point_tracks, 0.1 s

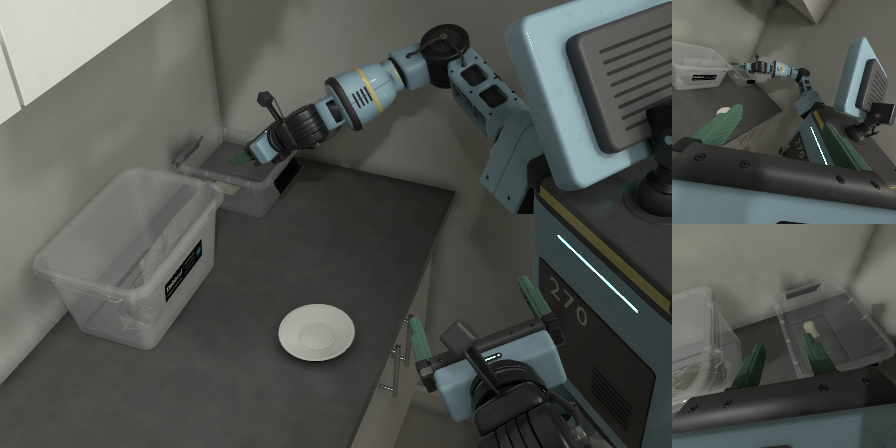R -200 -154 1586, -68 18 71, 50 -59 63, 53. L 143 90 768, -8 -47 88, 92 -38 -12, 110. Camera 1097, -1 -77 -64
0: (277.4, 137.3, 1.501)
1: (232.9, 160.9, 1.563)
2: (252.4, 143.3, 1.609)
10: (502.7, 385.5, 0.663)
11: (529.4, 286.4, 0.760)
12: (413.1, 331.4, 0.776)

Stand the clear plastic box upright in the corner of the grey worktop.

0: (289.8, 138.8, 1.482)
1: (243.8, 160.8, 1.545)
2: (264.4, 143.9, 1.591)
10: (503.2, 385.3, 0.663)
11: (529.8, 286.2, 0.760)
12: (413.4, 331.3, 0.776)
